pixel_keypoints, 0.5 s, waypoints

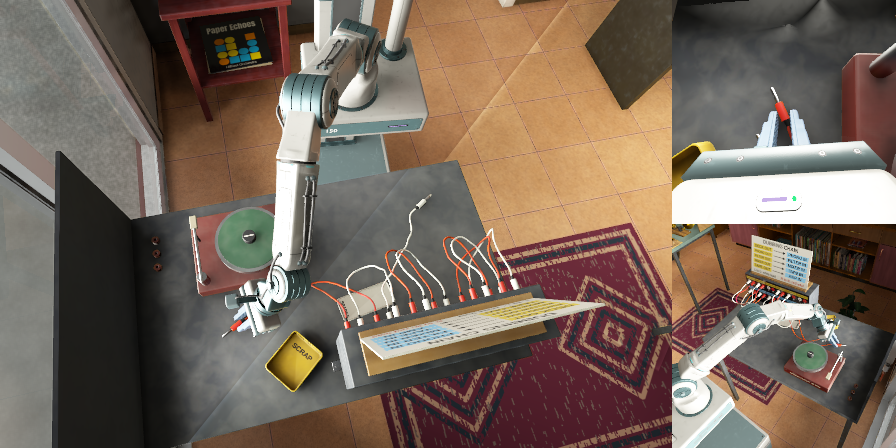R -219 227 982, -56 50 66, -36 -86 35, 17. Camera 1020, 5 -38 -93

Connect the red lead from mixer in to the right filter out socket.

R427616503406651505403639499
